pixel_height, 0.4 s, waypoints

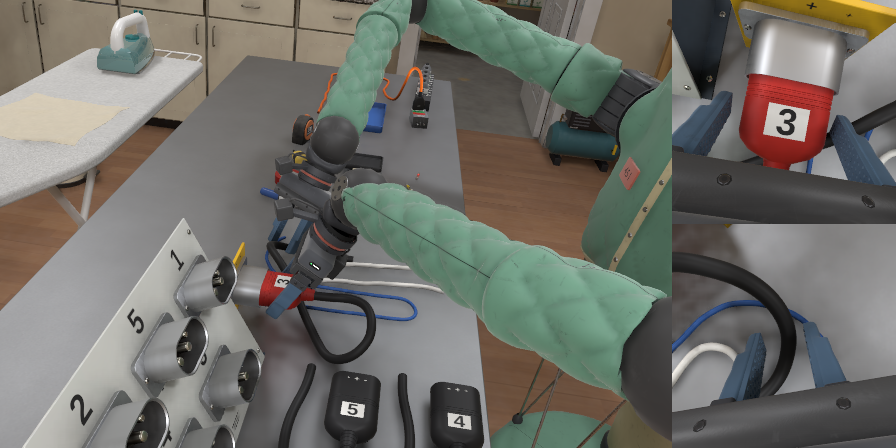R -40 616 974, -38 87 -32, -76 -9 64, 35. L -30 591 788, -50 86 4, 14 3 99, 89. Camera 652, 5 50 86, 100 -9 0

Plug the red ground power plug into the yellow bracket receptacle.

R296210092500500500500 L300264114500500500501
